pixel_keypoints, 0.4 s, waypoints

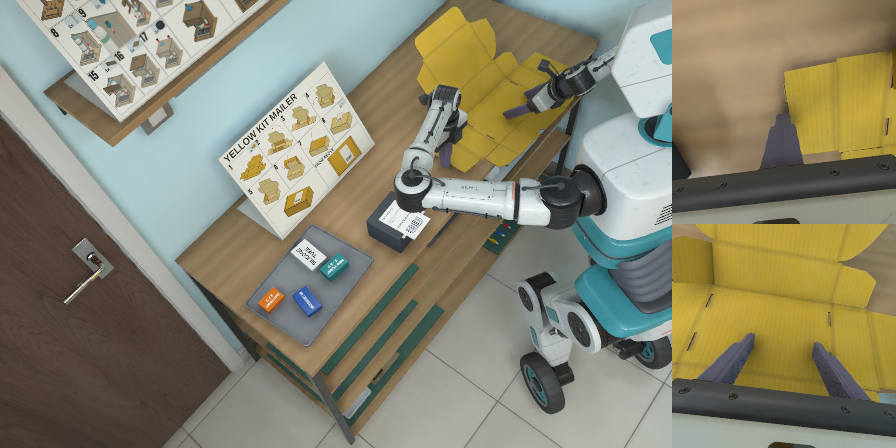R 551 -361 1795, -34 5 94, 70 -65 29, 92. L 317 -179 1722, 14 54 83, 70 -65 30, 0. Base. Camera 1400, -15 -54 -83

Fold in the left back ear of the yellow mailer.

R707309504668342503692307505 L612345484615383486608393484 B500500500
